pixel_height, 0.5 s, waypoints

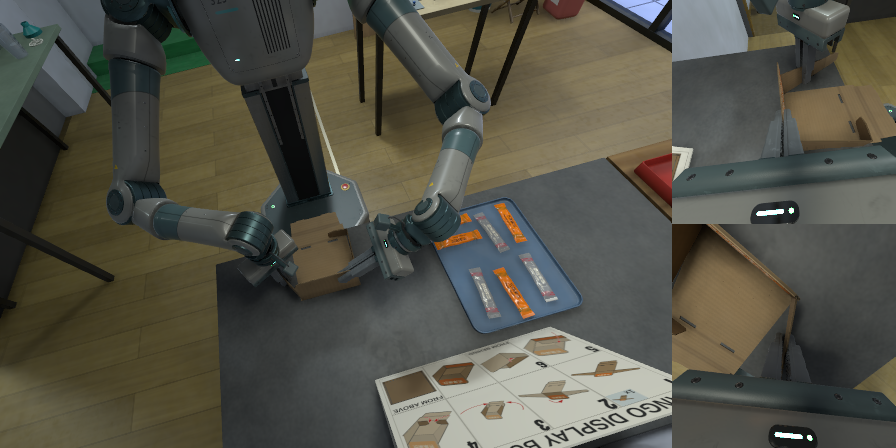R -218 739 294, -1 100 3, -72 2 -70, 7. L -53 669 266, -74 66 -16, -24 -3 97, 2. Base. Camera 763, -9 85 52, 99 11 0

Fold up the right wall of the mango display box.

R304269024499592503501 L343275093500500498499 B500500500
